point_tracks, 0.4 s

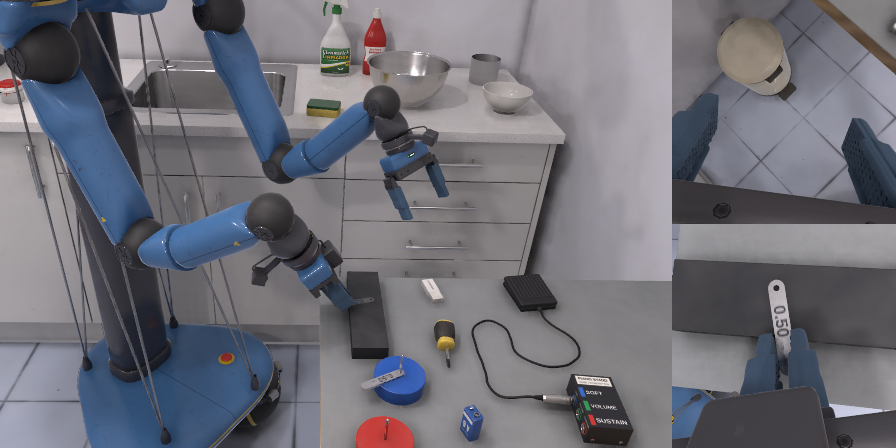R 12 132 1039, 51 64 57, 27 51 -82, 12. L 185 -44 1230, 42 88 22, -78 47 -41, 94. Camera 1545, 4 -85 -52
0: (305.2, 256.2, 0.970)
1: (339.4, 292.0, 1.052)
2: (344.3, 303.1, 1.026)
10: (400.9, 149.7, 1.204)
11: (403.2, 214.4, 1.207)
12: (442.5, 189.6, 1.253)

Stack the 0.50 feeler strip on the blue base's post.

0: (305.5, 240.0, 0.953)
1: (341.1, 279.7, 1.030)
2: (344.3, 286.5, 1.013)
10: (400.9, 149.7, 1.204)
11: (403.3, 214.4, 1.207)
12: (442.6, 189.6, 1.253)
